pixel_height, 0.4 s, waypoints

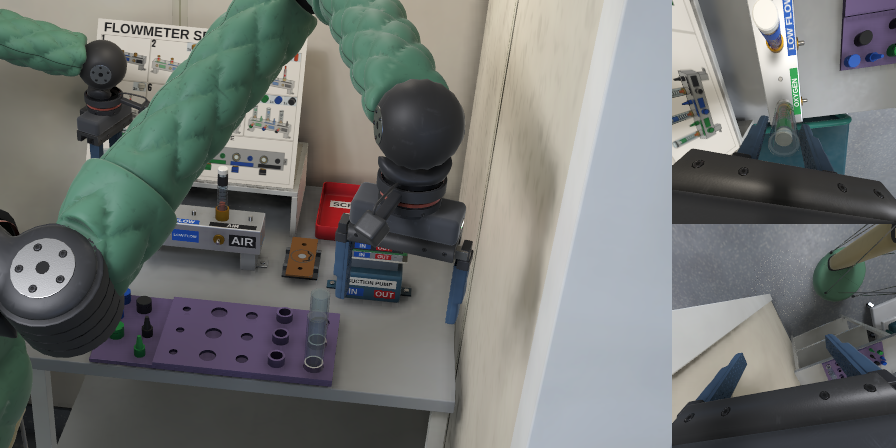R 114 707 959, 0 100 0, -96 0 28, 110. L -358 1080 1833, 0 100 0, -42 1 -91, 44. Base. Camera 1272, 4 54 84, 100 -7 0

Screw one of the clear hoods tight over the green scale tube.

R396297565500500500500 L106164192500396499500 B500500500
